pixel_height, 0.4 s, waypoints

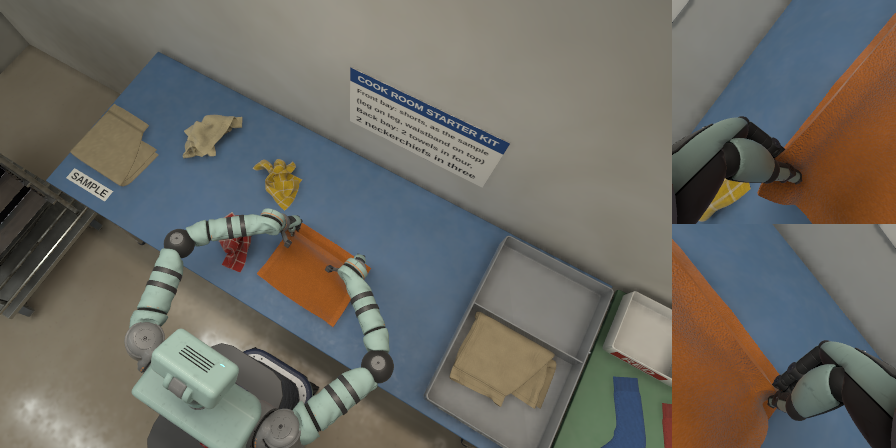R 29 1635 423, -12 97 -19, 45 22 87, 0, tips 12 34 104, 18 41 105, 4 35 101. L -189 1639 565, -11 98 -19, -65 -22 -73, 0, tips 13 -34 106, 19 -44 106, 3 -41 106. Base. Camera 1707, -2 94 34, 100 2 0

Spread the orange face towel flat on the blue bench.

R357267053496502502500t506532481i496475485m500495497 L296229051497500502500t505458476i495528484m502514491
